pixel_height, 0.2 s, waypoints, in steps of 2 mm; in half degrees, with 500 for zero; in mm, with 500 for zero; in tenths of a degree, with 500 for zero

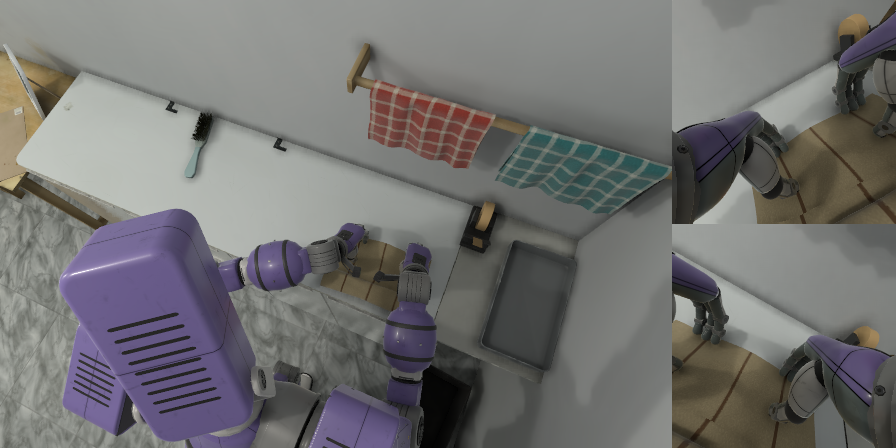R 97 1152 321, -13 99 5, 40 1 92, 42, tips 15 18 124, 21 75 125, 4 75 125, -12 76 122. L -32 1153 368, 12 99 -6, -40 -1 -92, 43, tips 15 -18 124, 21 -76 125, 4 -76 125, -13 -76 122. Base. Camera 1965, -8 93 36, 100 8 0

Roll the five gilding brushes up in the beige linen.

R405264404501500500501t499500500i501499500m500503501r500500500 L358249404501500500499t500500500i500500500m500499502 B500500500
